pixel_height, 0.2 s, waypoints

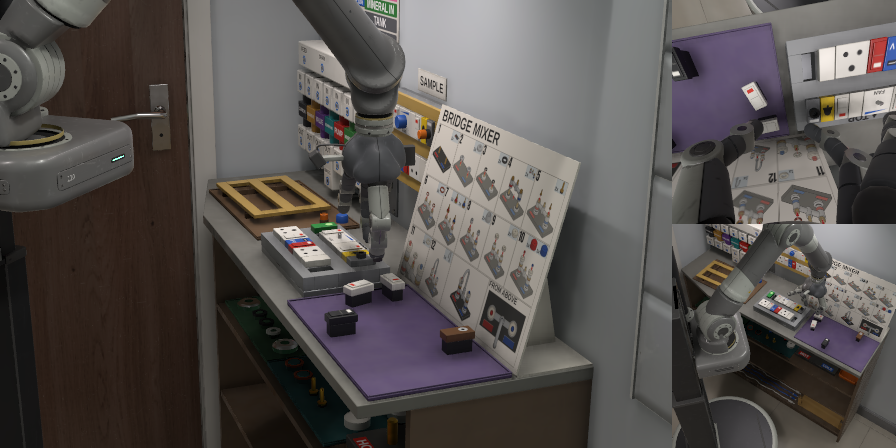R 57 535 1627, 0 100 4, -13 -4 99, 55, tips 0 -40 176, 30 124 157, 0 38 178, -30 125 157. Base. Camera 633, 0 30 95, 100 0 0

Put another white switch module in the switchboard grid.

R388250083500475500501t500500500i500500500m500500500r500500500 B500500500
